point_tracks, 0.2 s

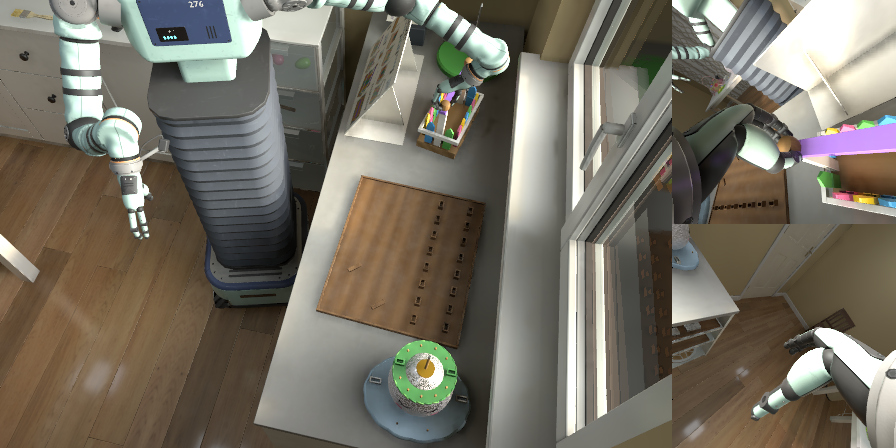R -419 -18 1243, 3 52 85, 4 85 -52, 81, tips 13 -10 103, 18 89 104, 3 90 105. L 314 -344 1607, 2 52 85, 99 -10 3, 20, tips 15 -24 104, 19 -57 105, 2 -56 106. Base. Camera 1405, -3 -52 -85
0: (127.2, 183.6, 1.140)
1: (148.6, 196.1, 1.269)
2: (142.7, 234.5, 1.217)
3: (0.013, -0.010, 0.103)
4: (0.018, 0.089, 0.104)
5: (0.003, 0.090, 0.105)
10: (451.0, 71.7, 1.504)
11: (451.5, 102.5, 1.607)
12: (437.7, 103.7, 1.606)
13: (0.015, -0.024, 0.104)
14: (0.019, -0.057, 0.105)
15: (0.002, -0.056, 0.106)
base: (0.000, 0.000, 0.000)

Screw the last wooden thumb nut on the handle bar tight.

0: (127.3, 183.6, 1.140)
1: (148.7, 196.2, 1.269)
2: (142.8, 234.6, 1.216)
10: (450.7, 71.7, 1.504)
11: (449.1, 103.4, 1.605)
12: (440.3, 102.7, 1.608)
13: (0.015, -0.050, 0.093)
14: (0.017, -0.038, 0.098)
15: (0.004, -0.044, 0.101)
